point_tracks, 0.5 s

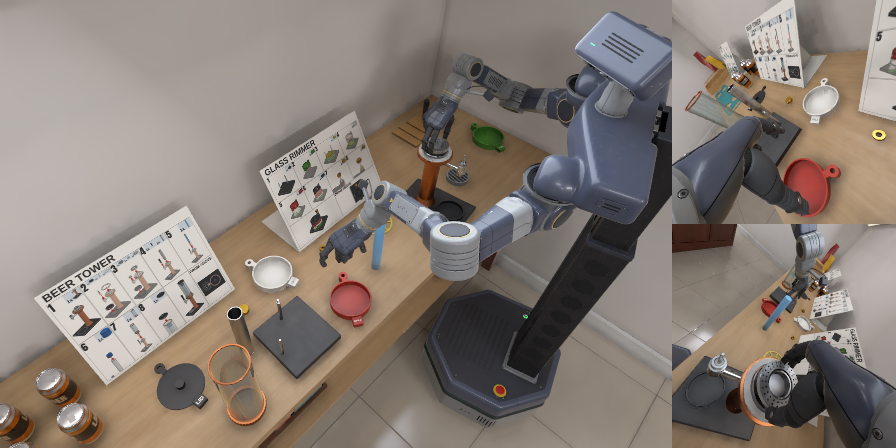R 317 -255 1435, 1 65 76, -71 54 -45, 69, tips 15 6 124, 23 89 125, 6 91 126, -10 43 56, -22 42 51. L 21 87 1277, 0 66 76, 94 -26 22, 96, tips 15 13 123, 24 -105 125, 7 -106 125, -10 -41 66, -22 -39 59. Base. Camera 1196, 0 -65 -76
0: (442.6, 109.4, 1.344)
1: (444.8, 135.2, 1.455)
2: (427.6, 148.2, 1.415)
3: (0.015, 0.006, 0.124)
4: (0.023, 0.089, 0.125)
5: (0.006, 0.091, 0.126)
6: (-0.010, 0.043, 0.056)
7: (-0.022, 0.042, 0.051)
10: (343.1, 226.4, 1.187)
11: (361.8, 248.8, 1.290)
12: (322.8, 260.0, 1.265)
13: (0.015, 0.013, 0.123)
14: (0.024, -0.105, 0.125)
15: (0.007, -0.106, 0.125)
16: (-0.010, -0.041, 0.066)
17: (-0.022, -0.039, 0.059)
base: (0.000, 0.000, 0.000)

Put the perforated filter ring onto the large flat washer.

0: (442.4, 111.0, 1.348)
1: (443.3, 137.6, 1.456)
2: (428.9, 148.5, 1.422)
3: (0.016, 0.022, 0.123)
4: (0.022, 0.077, 0.125)
5: (0.007, 0.088, 0.126)
6: (-0.011, 0.042, 0.056)
10: (343.2, 226.3, 1.187)
11: (361.9, 248.7, 1.290)
12: (322.9, 260.0, 1.265)
14: (0.024, -0.106, 0.124)
17: (-0.021, -0.039, 0.059)
